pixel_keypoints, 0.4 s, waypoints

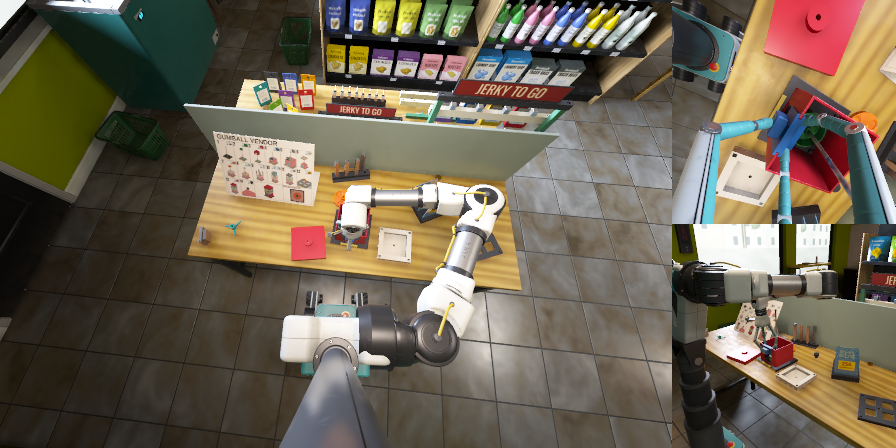R 61 52 1068, 2 24 97, 16 -96 24, 46, tips 0 -25 198, 27 16 199, -27 16 199. Base. Camera 1127, 0 -36 -93

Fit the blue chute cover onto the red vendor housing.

R514514542512530540513513536t500523493i464483487m537483486 B500500500
